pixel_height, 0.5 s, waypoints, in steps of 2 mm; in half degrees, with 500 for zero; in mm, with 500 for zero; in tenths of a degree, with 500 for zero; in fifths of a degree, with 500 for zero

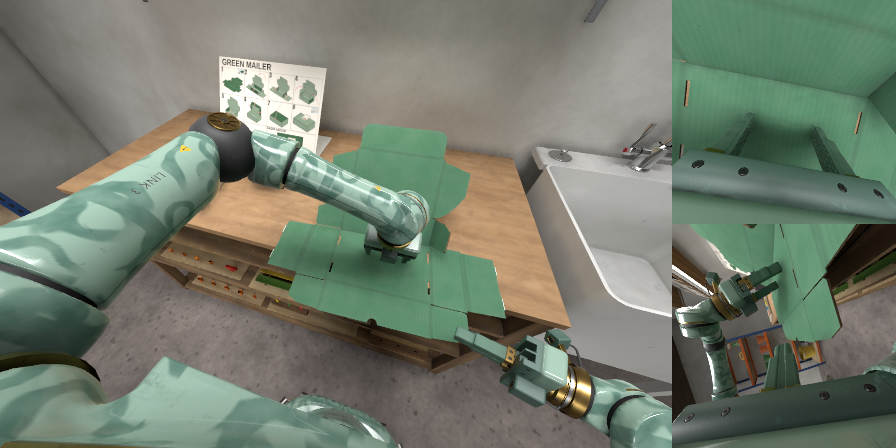R 227 436 106, -80 22 56, 19 98 -11, 0. L 127 478 305, 9 96 26, 96 -1 -28, 79. Base. Head 17 50. Camera 1296, 0 76 64, 100 0 0

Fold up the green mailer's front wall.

R432343388513504521500 L384256403498500498501 B500500500
